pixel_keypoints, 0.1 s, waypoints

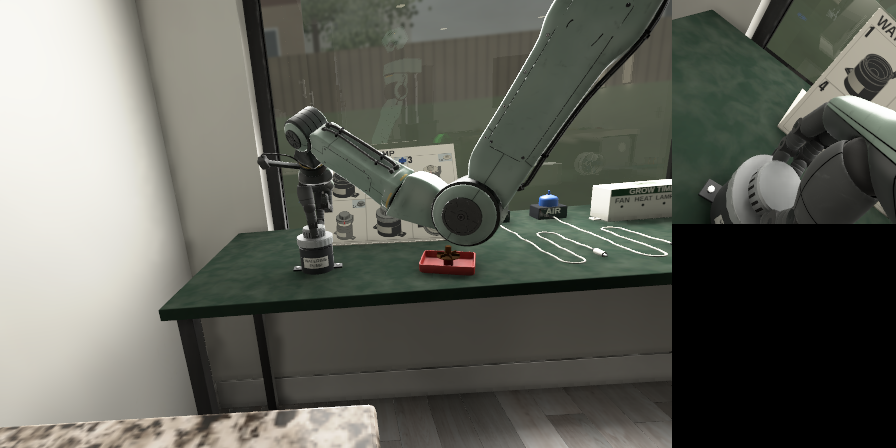R -53 8 862, 8 97 24, 4 -25 97, 46, tips 16 22 148, 31 88 150, 7 86 149, -13 51 67. Base. Camera 1104, -9 -96 -25

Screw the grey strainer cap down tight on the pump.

R471431499471507511480499490t509540488i498480495m500483494r500500500 B501500500
